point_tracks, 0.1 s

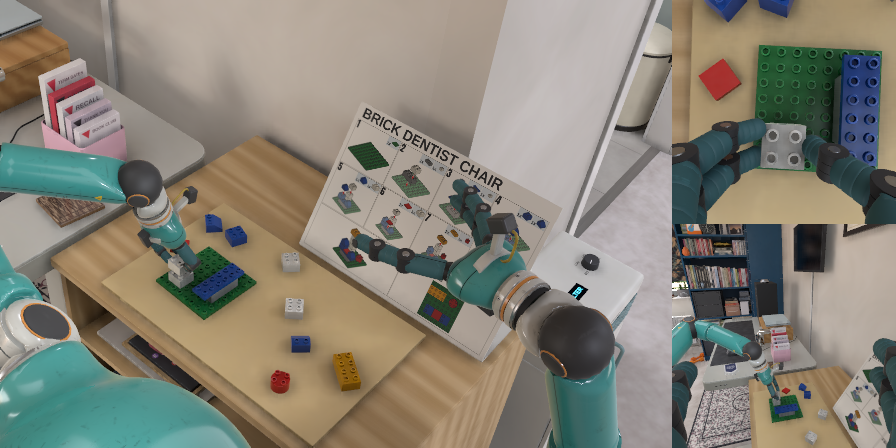R 92 -5 977, -62 -52 59, 79 -38 49, 126, tips 0 -75 146, 12 74 147, -12 74 147. L -274 62 1503, 12 53 84, 75 51 -43, 25, tips 0 21 144, 12 -21 146, -12 -21 146. Base. Camera 1140, 9 -74 -67
0: (491.3, 276.8, 0.905)
1: (366.3, 243.2, 0.941)
2: (460.9, 195.6, 1.012)
3: (0.000, -0.075, 0.146)
4: (0.012, 0.074, 0.147)
5: (-0.012, 0.074, 0.147)
10: (159.5, 222.1, 1.402)
11: (187.9, 265.2, 1.493)
12: (170.7, 251.6, 1.512)
13: (0.000, 0.021, 0.144)
14: (0.012, -0.021, 0.146)
15: (-0.012, -0.021, 0.146)
base: (0.000, 0.000, 0.000)

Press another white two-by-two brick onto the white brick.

0: (491.4, 276.7, 0.905)
1: (366.4, 243.2, 0.941)
2: (461.0, 195.6, 1.012)
10: (159.8, 225.2, 1.402)
11: (185.3, 264.6, 1.497)
12: (173.7, 255.4, 1.510)
13: (0.000, -0.005, 0.132)
14: (0.012, 0.000, 0.138)
15: (-0.012, 0.000, 0.138)
